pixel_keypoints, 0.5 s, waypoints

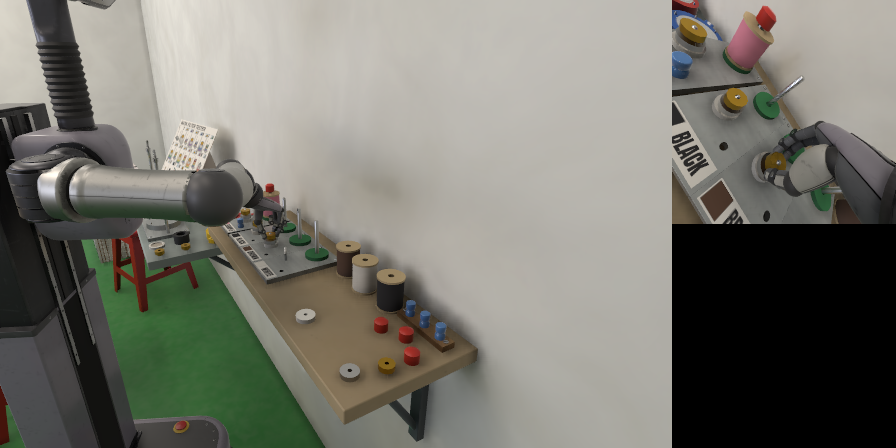R -170 25 1047, 1 93 37, 76 -25 61, 18, tips 13 24 104, 20 55 105, 5 56 105, -8 36 47. Base. Camera 462, -1 -93 -38

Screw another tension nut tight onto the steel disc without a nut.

R430446499429513510438513489t504529488i498488496m499485494r500499501 B500500500
